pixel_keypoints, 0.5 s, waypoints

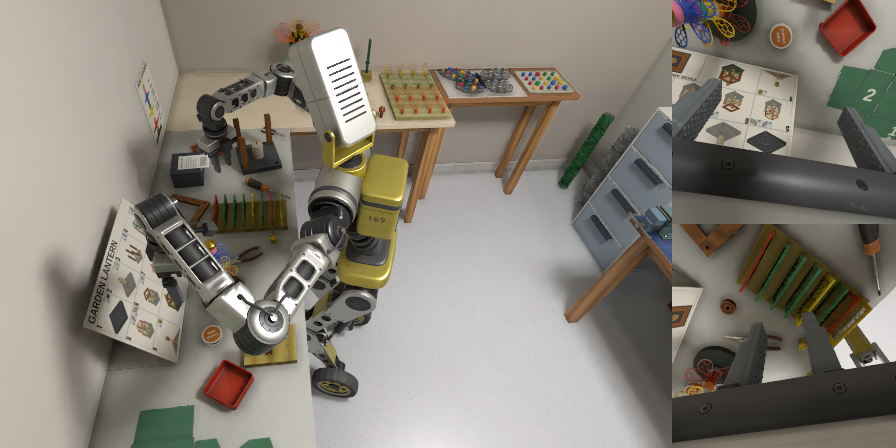R -358 -187 1287, -6 65 76, 59 -59 55, 34. L -346 115 915, -6 65 76, 12 76 -64, 110. Base. Camera 1925, 5 -65 -76

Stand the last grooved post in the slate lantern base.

R378379467378433468391418470 L333526500 B500500500
